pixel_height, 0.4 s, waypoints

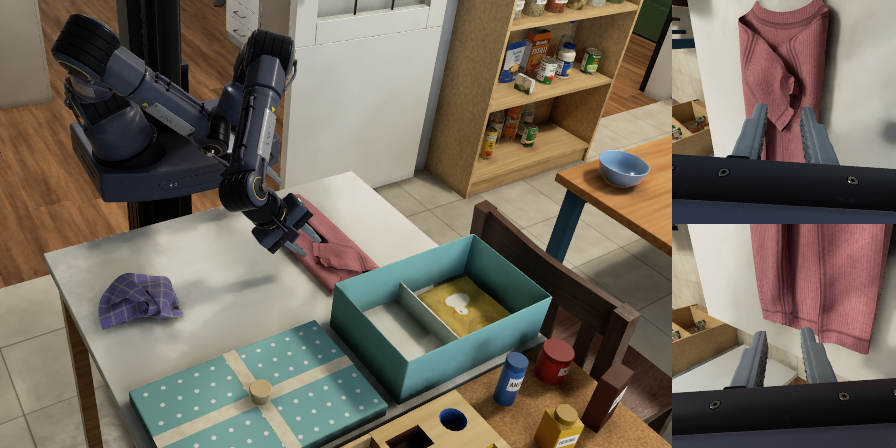R -62 879 1347, 54 75 38, -59 66 -47, 30. L 29 869 1127, 57 75 34, -65 66 -36, 30. Base. Camera 945, 6 58 81, 99 -10 0

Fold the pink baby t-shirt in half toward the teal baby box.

R264183075487481501503 L312232098499522510503 B500500500
